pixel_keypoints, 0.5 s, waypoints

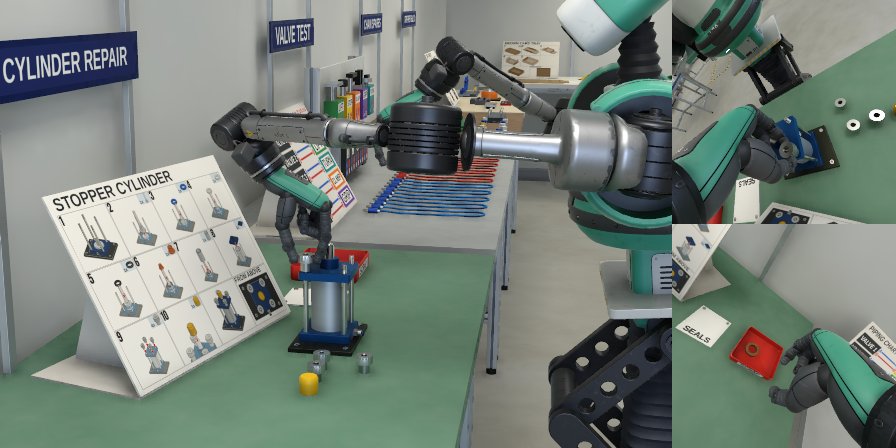R 115 -123 1888, 0 98 22, -98 -5 21, 22, tips 15 22 124, 15 73 126, 7 44 74, -10 40 66, -21 39 59. L -46 48 1523, -1 98 22, -100 -1 0, 10, tips 16 -30 124, 15 -64 126, 7 -45 63, -10 -42 56, -22 -42 51. Base. Camera 525, 0 -98 -22

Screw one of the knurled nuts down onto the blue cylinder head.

R560308500t500500500i500499500m500500500r500500499l500501499 L469425499458542494478538503t500501500i500498500m500500500r500500500l501500500 B500500500
